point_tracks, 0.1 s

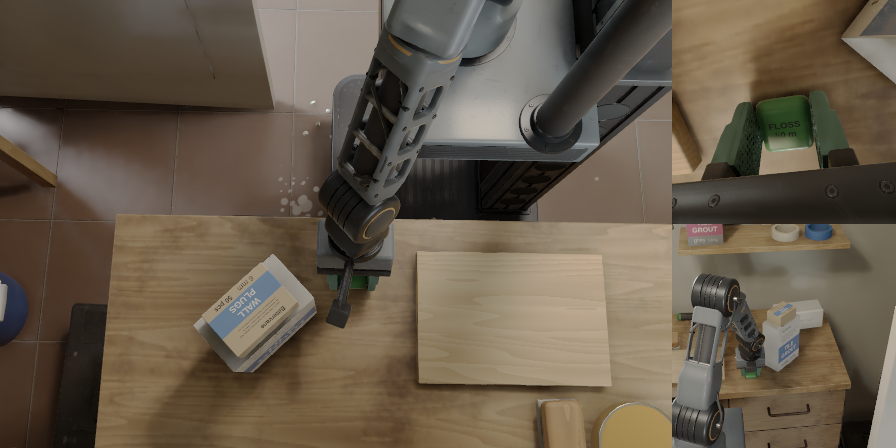R 23 70 910, -2 50 86, -100 -3 0, 41. Camera 924, 1 -22 -98
0: (355.3, 230.7, 0.806)
1: (373.7, 274.3, 0.910)
2: (329.5, 272.8, 0.910)

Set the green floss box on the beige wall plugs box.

0: (355.8, 227.7, 0.793)
1: (371.6, 272.1, 0.896)
2: (332.3, 270.8, 0.897)
